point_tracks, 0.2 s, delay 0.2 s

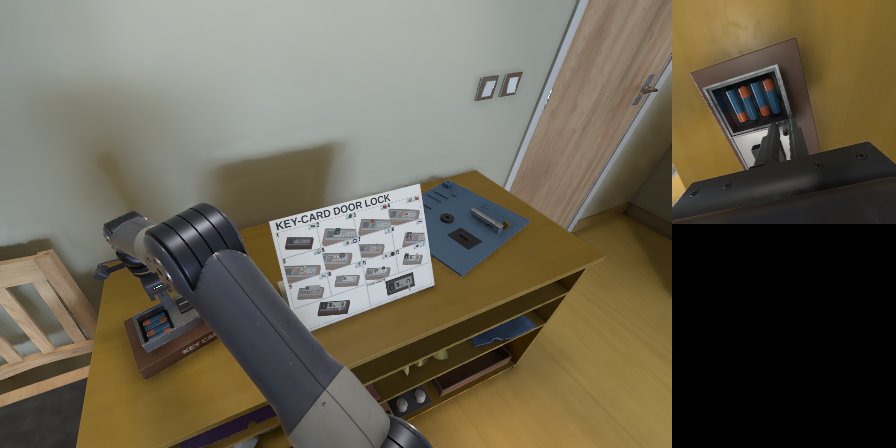R -416 189 782, 0 77 64, -62 -50 60, 15. Base. Camera 734, 0 -77 -64
0: (147.2, 266.4, 0.706)
1: (167.8, 304.5, 0.771)
2: (163.5, 295.4, 0.792)
base: (0.000, 0.000, 0.000)

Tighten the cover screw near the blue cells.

0: (147.6, 265.3, 0.710)
1: (163.7, 303.4, 0.775)
2: (167.8, 294.3, 0.796)
